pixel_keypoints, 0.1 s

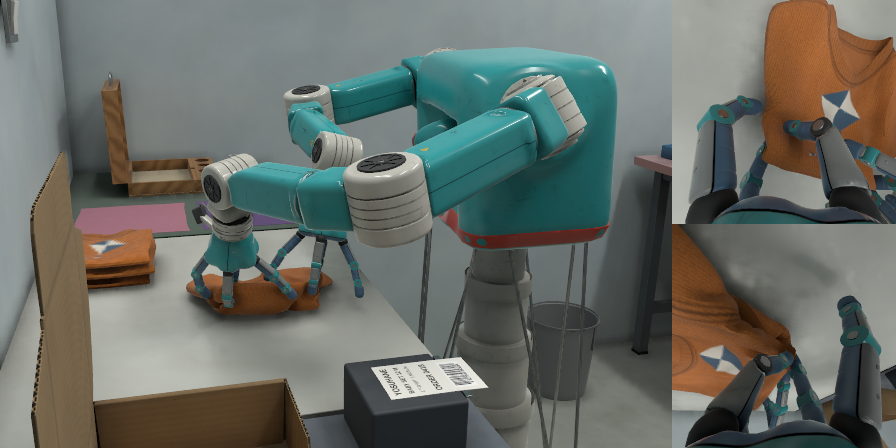R -36 97 1207, -18 98 1, -4 0 -100, 0, tips 0 5 120, 75 0 122, 0 12 129, -75 0 122. L -167 113 1182, -9 81 58, 5 -57 82, 9, tips 0 8 120, 40 0 123, 0 -15 122, -96 0 108. Base. Camera 484, 0 -96 -28

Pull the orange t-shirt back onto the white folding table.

R490480500t500522480m500451454 L396513500398588507393618493t500516503i501500500m500491501r501500500 B500500500
